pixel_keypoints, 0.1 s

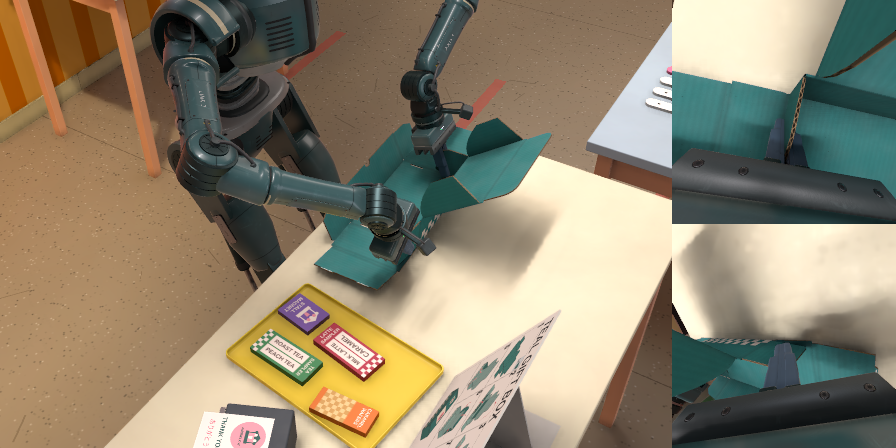R 137 45 1606, 31 35 88, -41 89 -21, 0. L 242 -120 1838, 33 81 49, -51 59 -62, 3. Base. Camera 1179, -3 -74 -68

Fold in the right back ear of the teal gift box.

R538487515560516511556529511 L594353504606426506609420503 B500500500
